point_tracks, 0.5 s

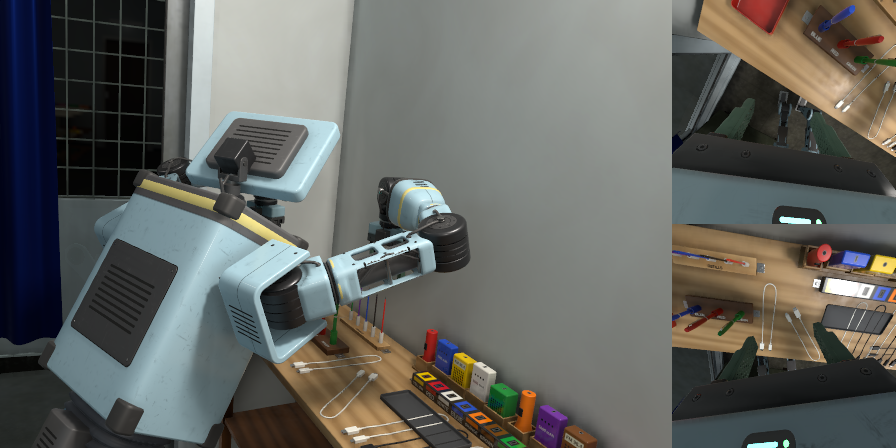R 129 122 1489, -9 97 21, 74 20 -64, 79. L -202 61 1637, -8 97 22, 72 21 -66, 79. Base. Camera 678, 9 -97 -21
0: (390.9, 225.0, 1.464)
1: (370.7, 266.2, 1.521)
2: (401.6, 276.1, 1.457)
10: (264.7, 202.6, 1.610)
11: (274.2, 248.9, 1.604)
12: (251.5, 240.7, 1.669)
base: (0.000, 0.000, 0.000)

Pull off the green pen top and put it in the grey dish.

0: (383.0, 215.3, 1.440)
1: (367.8, 260.1, 1.477)
2: (388.4, 264.6, 1.452)
10: (277.7, 210.1, 1.585)
11: (291.0, 251.9, 1.617)
12: (277.4, 247.1, 1.653)
